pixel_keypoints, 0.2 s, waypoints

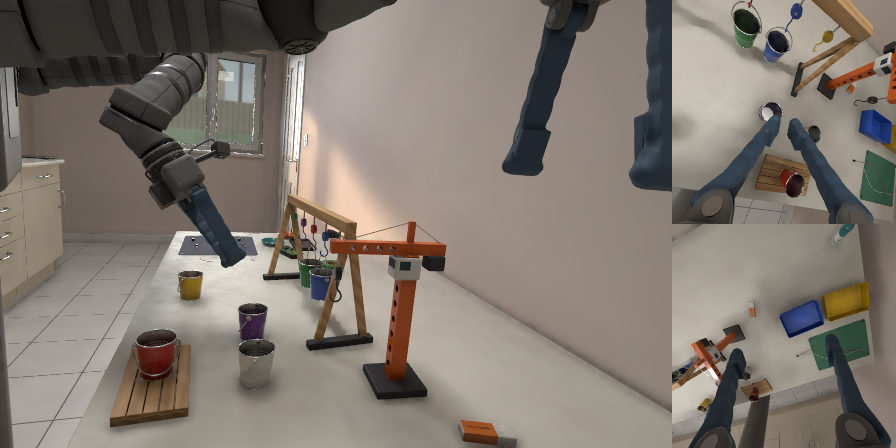R 171 -42 273, -8 98 18, 7 18 -98, 124. L -167 50 613, 53 84 14, 49 -16 -86, 13. Camera 1114, 8 -98 -18

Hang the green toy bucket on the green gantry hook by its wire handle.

R773140500 L380450547429531586419536573
